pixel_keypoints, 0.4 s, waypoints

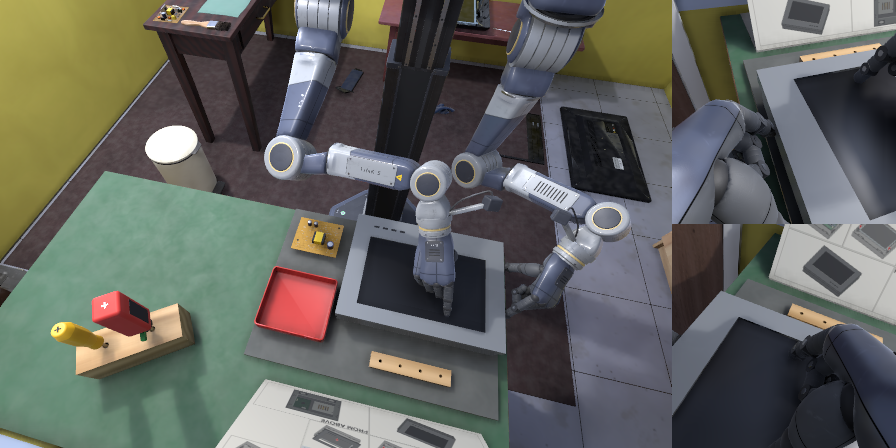R 238 130 705, 37 56 74, -24 83 -50, 73, tips 16 -14 123, 16 105 124, 6 44 74, -10 40 66, -22 39 59. L 360 147 728, -58 30 76, 23 -83 50, 73, tips 12 13 122, 13 -106 123, 6 -44 74, -10 -40 66, -21 -39 60. Base. Camera 1576, 1 -52 -86

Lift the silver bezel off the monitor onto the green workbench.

R603551510611564507608620513t498503501i500500500m500500500r500500500l500500500 L721584489661571490662626494t506499501i505500501m500500500r500501501l500500500 B500499499
